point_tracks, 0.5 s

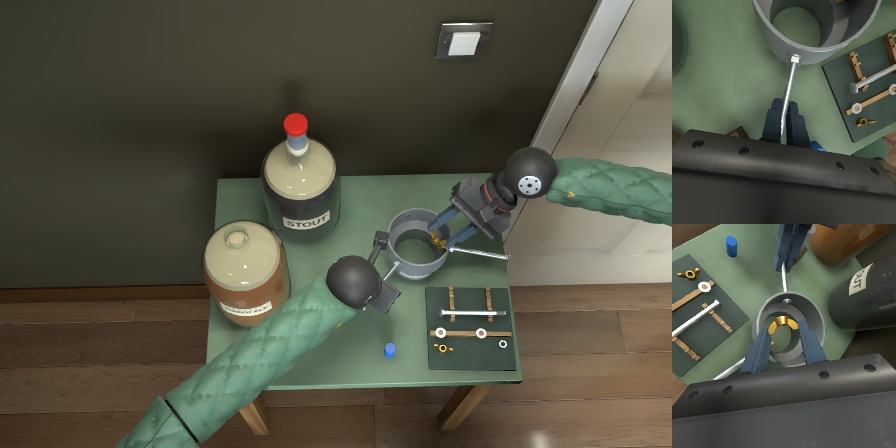R 202 18 1267, -63 51 58, -73 -65 -22, 36. L 82 121 1291, 26 12 96, 78 56 -28, 8. Base. Camera 1297, 0 -44 -90
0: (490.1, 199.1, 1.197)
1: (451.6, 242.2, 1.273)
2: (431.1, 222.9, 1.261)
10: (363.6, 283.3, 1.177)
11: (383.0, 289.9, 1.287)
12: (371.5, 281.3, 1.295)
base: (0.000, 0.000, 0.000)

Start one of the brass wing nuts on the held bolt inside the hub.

0: (470.0, 204.3, 1.232)
1: (432.9, 246.7, 1.303)
2: (416.4, 229.9, 1.299)
10: (363.7, 283.5, 1.176)
11: (381.5, 288.8, 1.288)
12: (373.3, 282.6, 1.293)
